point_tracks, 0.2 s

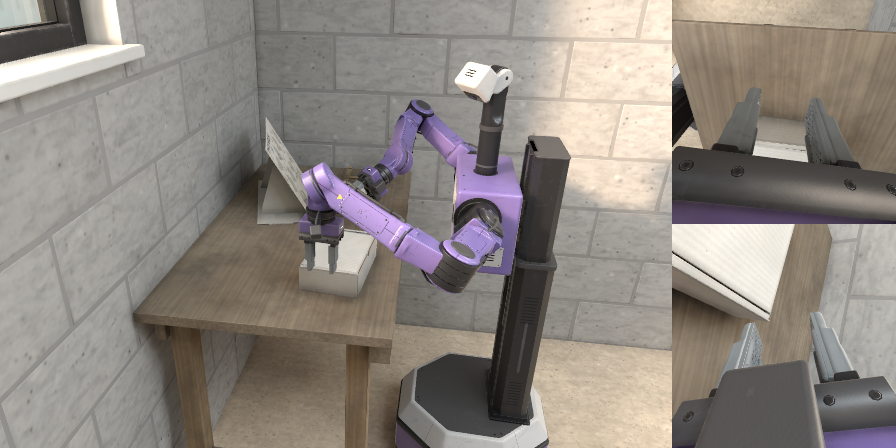R 43 -61 1664, -72 66 -23, -41 -67 -62, 50. L -34 99 1310, 0 90 43, -96 -13 26, 44. Base. Camera 801, 0 -90 -43
0: (377.1, 177.5, 1.691)
1: (353.6, 210.7, 1.685)
2: (344.5, 194.8, 1.642)
10: (320.4, 218.8, 1.259)
11: (308.1, 262.6, 1.319)
12: (333.7, 266.5, 1.302)
base: (0.000, 0.000, 0.000)

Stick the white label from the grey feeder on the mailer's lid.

0: (377.0, 177.4, 1.692)
1: (353.6, 210.6, 1.687)
2: (344.4, 194.6, 1.643)
10: (319.9, 218.1, 1.260)
11: (307.7, 261.9, 1.320)
12: (333.2, 265.8, 1.303)
base: (0.000, 0.000, -0.065)
